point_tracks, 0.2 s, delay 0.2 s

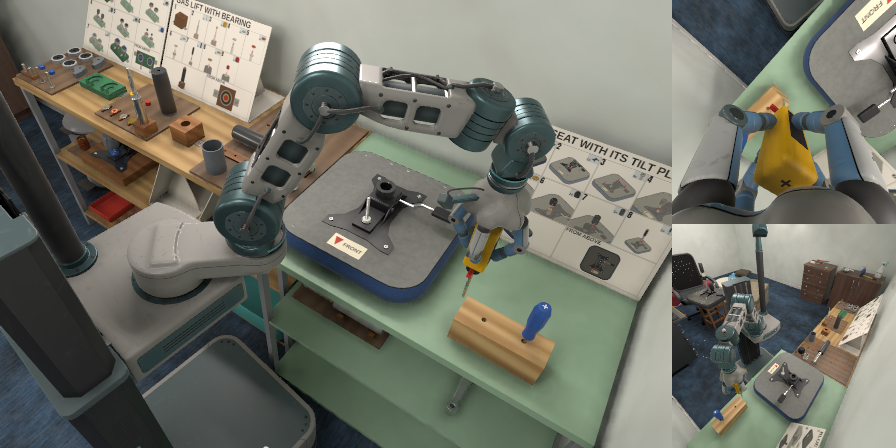R 268 42 892, -1 68 73, 56 -60 57, 35, tips 0 -26 156, 27 0 156, 0 27 157, -27 0 156. Base. Camera 921, 2 -69 -72
0: (498.1, 198.9, 0.804)
1: (475.2, 255.3, 0.877)
2: (486.9, 236.5, 0.908)
3: (0.000, -0.026, 0.156)
4: (0.027, 0.000, 0.156)
5: (0.000, 0.027, 0.157)
6: (-0.027, 0.000, 0.156)
base: (0.000, 0.000, 0.000)

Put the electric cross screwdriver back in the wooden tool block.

0: (526.4, 220.4, 0.786)
1: (502.6, 273.1, 0.863)
2: (510.9, 258.5, 0.885)
3: (0.000, 0.002, 0.140)
4: (-0.015, 0.000, 0.128)
5: (0.000, -0.017, 0.127)
6: (0.015, 0.000, 0.128)
